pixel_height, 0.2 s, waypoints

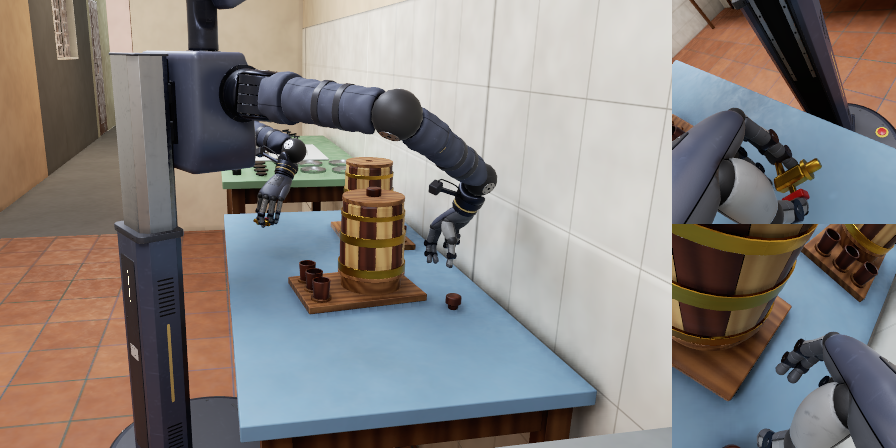R 256 464 1344, -6 98 -21, -38 17 91, 56, tips 15 11 124, 24 82 125, 6 82 125, -10 40 66, -22 39 60. L -200 464 1679, -16 99 6, 35 0 94, 35, tips 15 -18 125, 21 -59 126, 4 -76 125, -12 -52 120, -28 -62 109. Base. Camera 559, 0 27 96, 100 -2 0

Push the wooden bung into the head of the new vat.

R449272078517495496499t500500500i500500500r500500500l501500500 L264218095501500501486t501477495i498513496m500509498r500500500l500500500
